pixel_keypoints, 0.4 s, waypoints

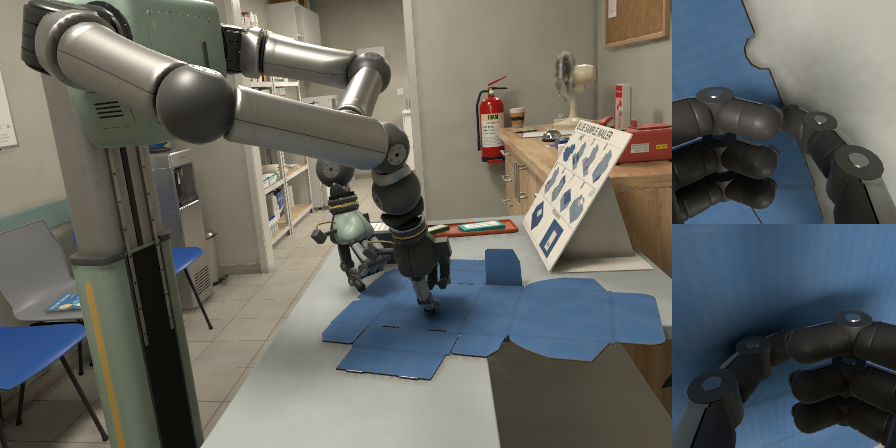R 171 138 1005, 33 82 47, 30 -56 77, 0, tips 0 0 145, 23 11 109, 0 11 108, -23 11 108. L 51 117 1138, 23 97 9, -63 7 77, 0, tips 0 5 148, 23 -11 108, 0 -11 108, -23 -11 108. Base. Camera 393, -10 -97 -22

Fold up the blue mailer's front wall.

R577540502592629499595614504t500488505i500500500m500501501r500500501 L513488495523575495530575495t500493497i500500501m500500500r500500501 B500500500
